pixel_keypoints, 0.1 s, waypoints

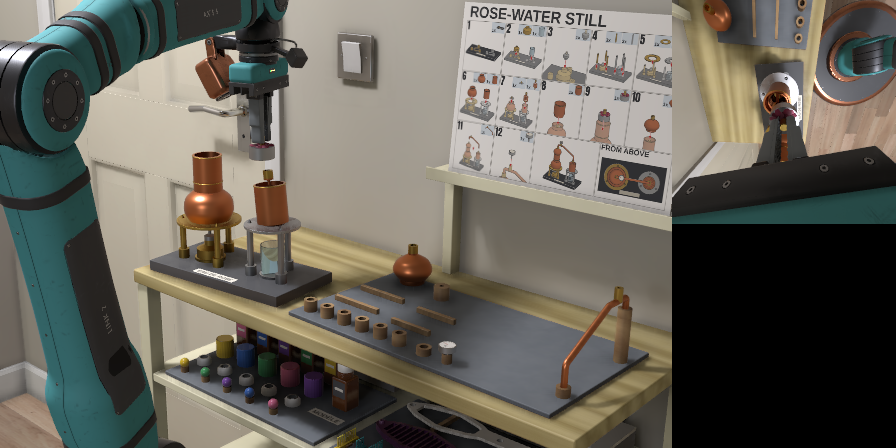R -123 -147 1593, 1 96 30, -46 27 -85, 10. Camera 598, 0 -96 -29

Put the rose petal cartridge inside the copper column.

R385240535391344532384347538
